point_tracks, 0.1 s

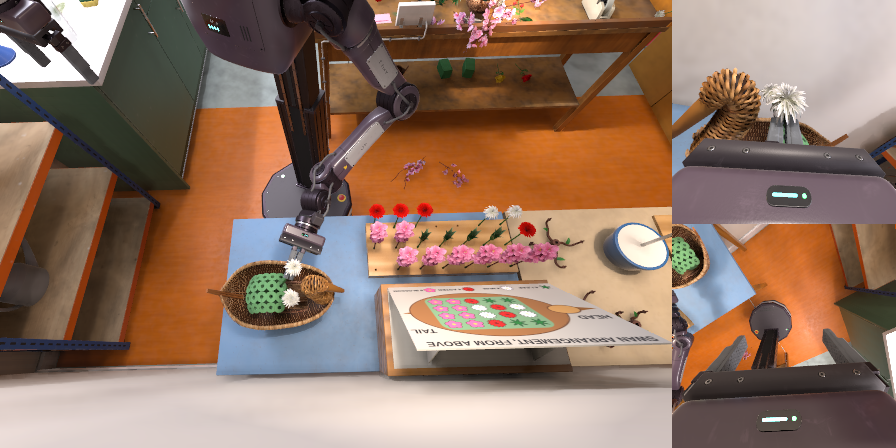R -522 -302 592, 1 38 93, -92 -36 16, 110. L -119 130 788, -31 92 -23, -91 -36 -21, 2. Base. Camera 960, -2 -38 -92
0: (0.7, 1.0, 0.481)
1: (90.9, 75.7, 0.582)
2: (38.2, 57.0, 0.602)
10: (304.2, 230.3, 0.815)
11: (284.4, 272.3, 0.785)
12: (292.6, 275.1, 0.790)
base: (0.000, 0.000, 0.000)

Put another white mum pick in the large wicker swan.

0: (0.6, 1.3, 0.481)
1: (90.9, 75.8, 0.582)
2: (38.3, 57.2, 0.602)
10: (302.5, 232.9, 0.827)
11: (283.3, 274.5, 0.798)
12: (290.7, 277.0, 0.802)
